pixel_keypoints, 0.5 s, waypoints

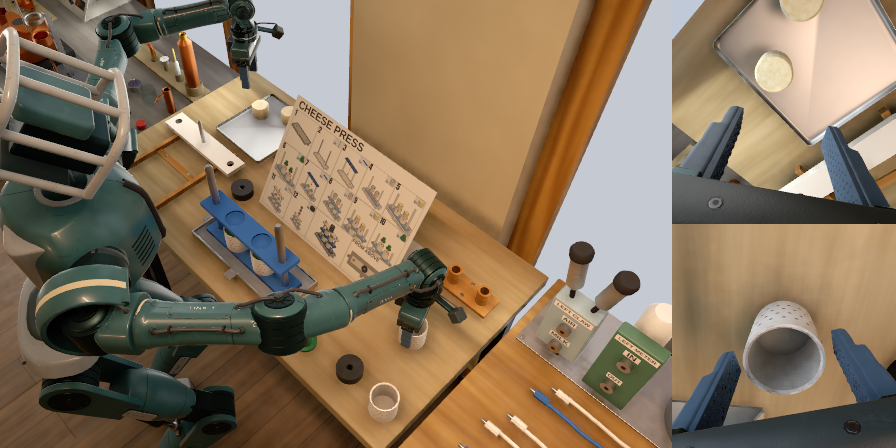R 162 213 1305, -1 63 78, -44 70 -57, 75. L -231 -397 1666, -1 62 78, -18 77 -62, 64. Base. Camera 1213, 0 -62 -78

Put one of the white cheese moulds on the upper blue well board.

R581607505584627505568680505 L409220500 B500500500
